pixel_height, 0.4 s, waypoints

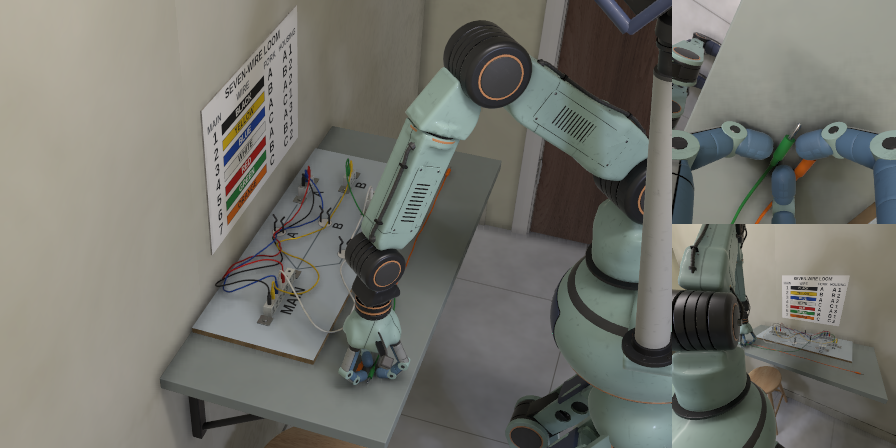R 80 1253 1216, 1 100 1, -95 1 30, 20, tips 0 -18 133, 15 9 133, -16 9 132. Base. Camera 1254, 1 61 79, 100 -2 0

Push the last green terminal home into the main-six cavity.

R369374000500500500498t500502500i498498500m502499500 B500500501
